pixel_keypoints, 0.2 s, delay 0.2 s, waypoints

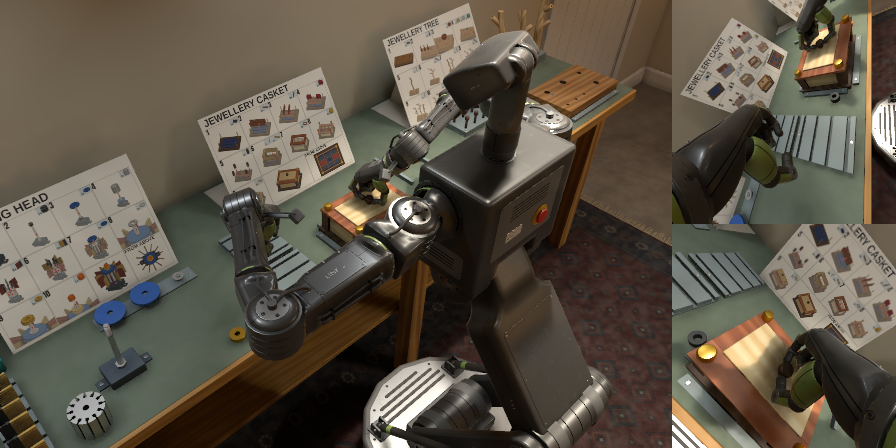R 85 -57 1614, 1 76 65, -86 -32 40, 13, tips 17 26 107, 18 63 107, 7 45 63, -10 43 56, -22 42 51. L -145 45 1401, 2 74 67, -16 66 -73, 16, tips 17 -25 107, 18 -69 107, 6 -43 74, -10 -41 66, -21 -39 60. Base. Camera 1125, -1 -75 -67

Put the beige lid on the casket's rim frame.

R532409500538470499525462501t500497499i499508500m500498510r500498508l501498505 L431466500434537498437518502t501501500i500499500m500500500r500500500l500500500 B499499500
